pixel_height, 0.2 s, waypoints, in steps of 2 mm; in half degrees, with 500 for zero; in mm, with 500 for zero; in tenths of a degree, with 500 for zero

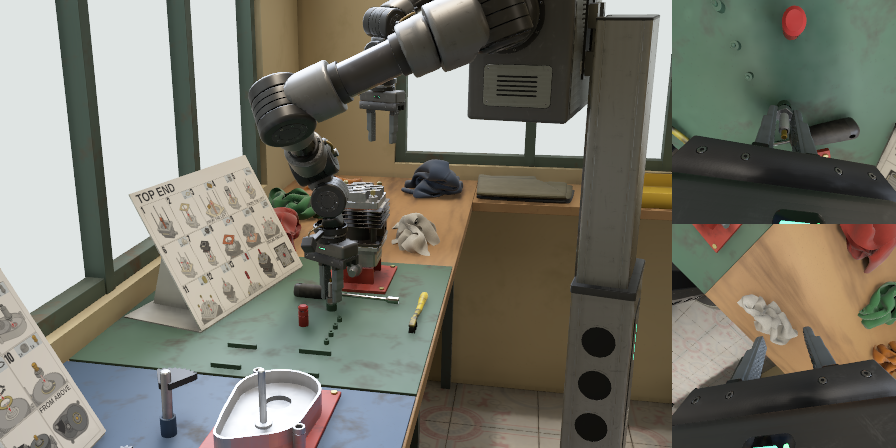R 114 352 1996, 0 100 0, -80 0 59, 52. L -17 595 1519, 0 100 0, -73 0 69, 20. Base. Camera 1435, 0 28 96, 100 1 0

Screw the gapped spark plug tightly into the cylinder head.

R381137541 L331287427500500500496
